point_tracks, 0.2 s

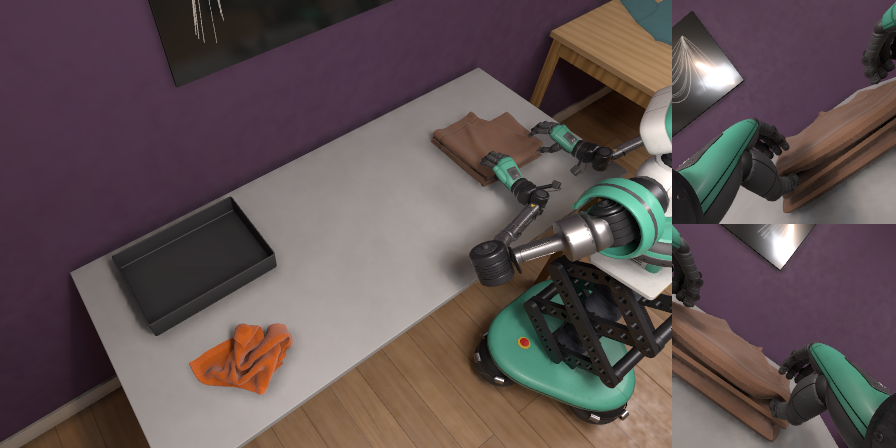R 688 -285 1729, -50 0 87, -48 -83 -27, 40, tips 14 19 125, 21 73 125, 4 73 125, -13 73 122, -28 76 109. L 517 -185 1654, -32 -9 94, 31 93 20, 37, tips 15 -21 124, 21 -73 125, 4 -74 125, -12 -74 121, -28 -76 109. Base. Camera 1279, 0 -60 -80
0: (565.9, 135.0, 1.625)
1: (537.8, 147.9, 1.737)
2: (531.4, 132.7, 1.721)
3: (0.014, 0.019, 0.125)
4: (0.021, 0.073, 0.125)
5: (0.004, 0.073, 0.125)
6: (-0.013, 0.073, 0.122)
7: (-0.028, 0.076, 0.109)
10: (515.7, 166.5, 1.541)
11: (494.0, 175.2, 1.660)
12: (489.7, 158.7, 1.648)
13: (0.015, -0.021, 0.124)
14: (0.021, -0.073, 0.125)
15: (0.004, -0.074, 0.125)
16: (-0.012, -0.074, 0.121)
17: (-0.028, -0.076, 0.109)
base: (0.000, 0.000, 0.000)

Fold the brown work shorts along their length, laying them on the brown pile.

0: (565.8, 135.1, 1.625)
1: (537.6, 147.7, 1.737)
2: (531.4, 133.0, 1.721)
3: (0.014, 0.021, 0.125)
5: (0.004, 0.074, 0.125)
6: (-0.013, 0.074, 0.122)
7: (-0.027, 0.077, 0.109)
10: (515.7, 166.5, 1.541)
11: (494.0, 175.2, 1.660)
12: (489.7, 158.6, 1.648)
13: (0.015, -0.020, 0.124)
14: (0.021, -0.074, 0.125)
